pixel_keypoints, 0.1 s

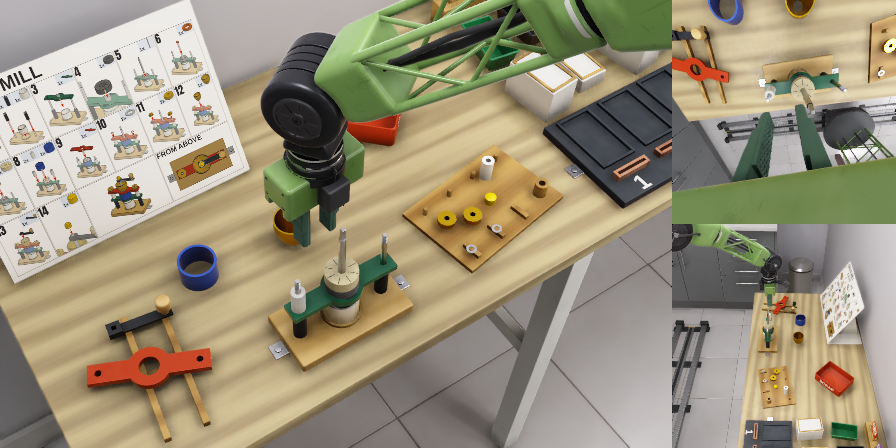R -26 11 1100, -2 61 79, 77 -49 40, 29. Base. Camera 1099, 1 -61 -79

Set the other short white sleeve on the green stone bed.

R508376517492489515520458516 B500500500
